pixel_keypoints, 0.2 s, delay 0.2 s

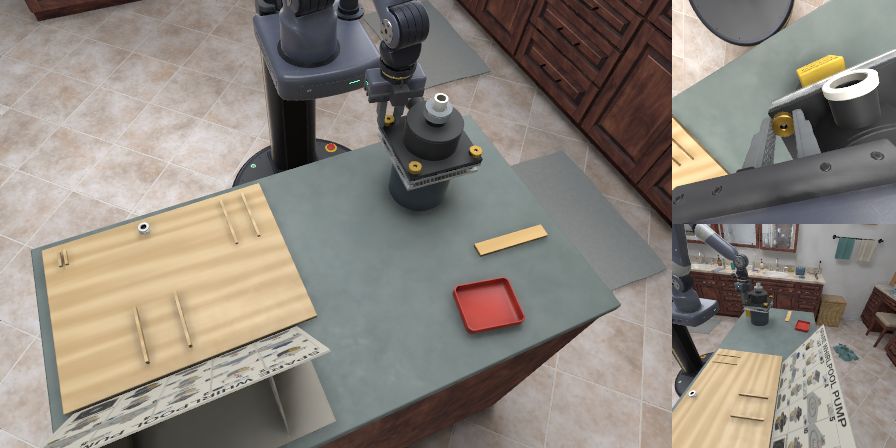R 111 -222 1048, -4 55 83, 98 -16 15, 23. Base. Camera 1782, 3 -55 -83

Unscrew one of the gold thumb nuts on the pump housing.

R560272496539343495564338498 B500500500
